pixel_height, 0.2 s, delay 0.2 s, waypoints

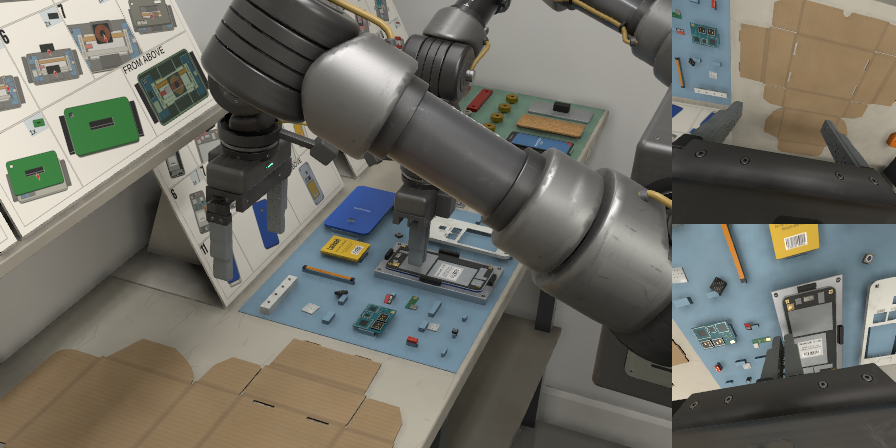R 145 770 1299, 0 100 0, 40 0 92, 4. L -76 608 1038, 0 100 0, -43 0 -90, 110. Base. Camera 823, 2 49 87, 100 -4 0

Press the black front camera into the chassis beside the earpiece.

R450299048500500500510 L249244215
